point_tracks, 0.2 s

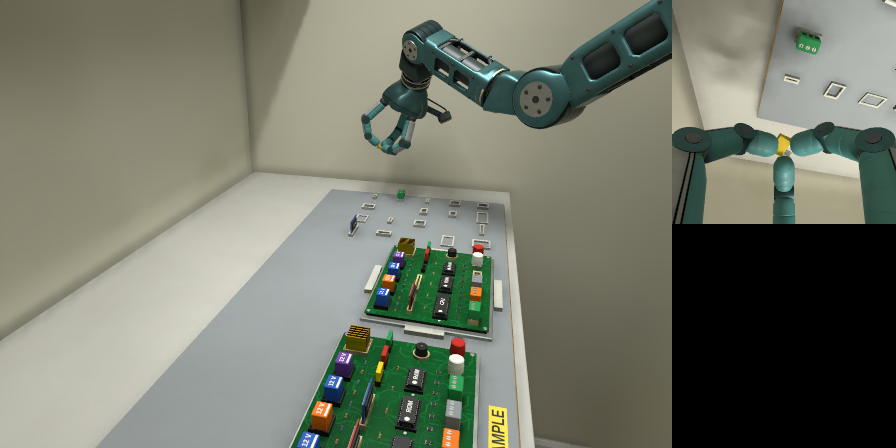R 95 -162 1086, -43 81 40, -46 19 -87, 13, tips 0 -15 136, 13 8 137, -13 8 137. Base. Camera 388, 0 -92 -38
0: (406.5, 97.3, 1.038)
1: (382.1, 147.4, 1.100)
2: (376.2, 148.3, 1.071)
3: (0.000, -0.015, 0.136)
4: (0.013, 0.008, 0.137)
5: (-0.013, 0.008, 0.137)
base: (0.000, 0.000, 0.000)

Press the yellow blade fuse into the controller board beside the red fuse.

0: (407.0, 85.9, 1.029)
1: (381.2, 137.2, 1.086)
2: (377.7, 137.5, 1.068)
3: (0.000, -0.011, 0.135)
4: (0.008, 0.005, 0.133)
5: (-0.008, 0.005, 0.133)
